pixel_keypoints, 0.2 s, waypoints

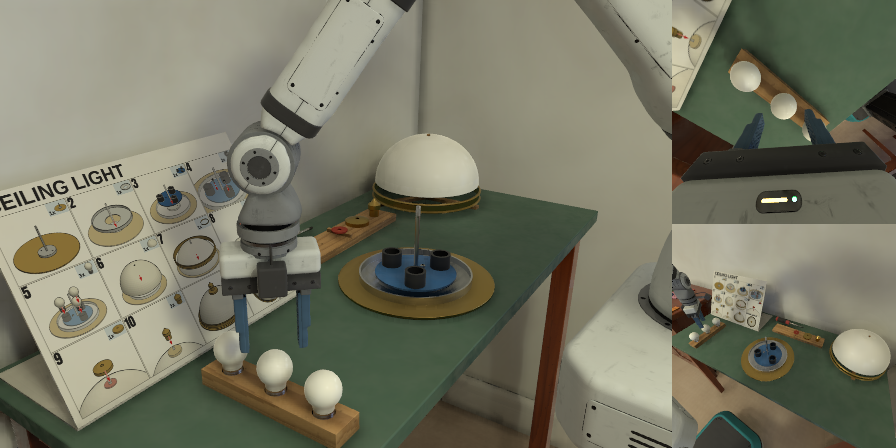R -75 137 736, 0 93 37, 99 -6 15, 58. Base. Camera 497, -1 -93 -37

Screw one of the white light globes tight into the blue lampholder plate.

R432541509405679509466671508 B500500500
